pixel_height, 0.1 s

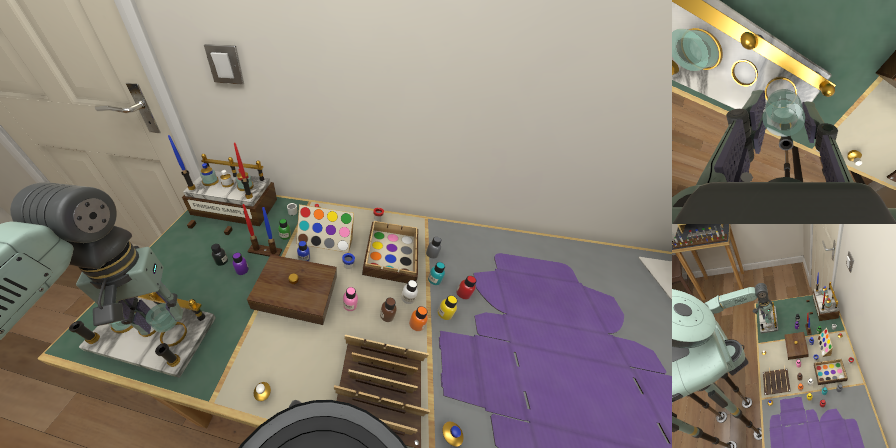R -322 455 247, 1 100 0, 96 -1 29, 40. Base. Camera 548, 0 68 73, 100 0 0

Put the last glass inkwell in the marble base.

R163320069500500501494 B500500500
